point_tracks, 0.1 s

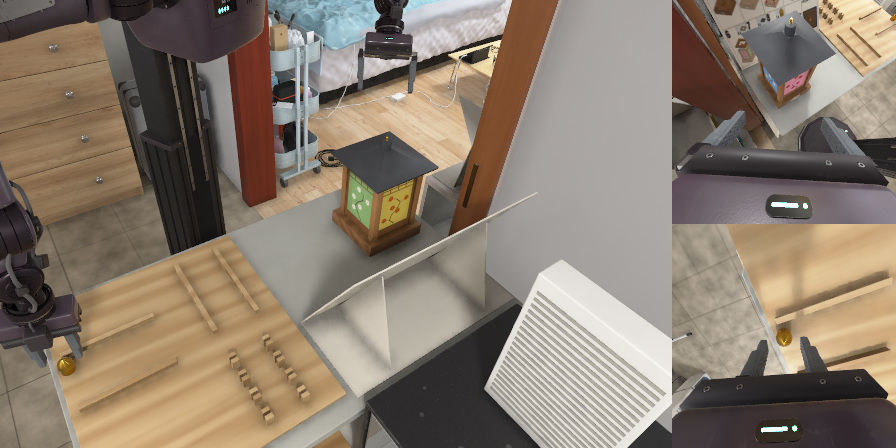R -477 225 850, -5 74 67, 94 -19 28, 46. L 120 -333 1192, -7 100 3, -100 -7 1, 110. Base. Camera 814, 4 -74 -67
0: (33.5, 310.6, 0.769)
1: (37.4, 358.9, 0.841)
2: (79.4, 348.7, 0.859)
10: (387.9, 35.3, 1.188)
11: (357.6, 83.7, 1.193)
12: (411.3, 87.1, 1.192)
base: (0.000, 0.000, 0.000)

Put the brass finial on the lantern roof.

0: (38.6, 318.2, 0.784)
1: (42.3, 365.3, 0.855)
2: (83.4, 354.9, 0.873)
10: (387.9, 35.2, 1.188)
11: (357.6, 83.5, 1.193)
12: (411.3, 87.0, 1.192)
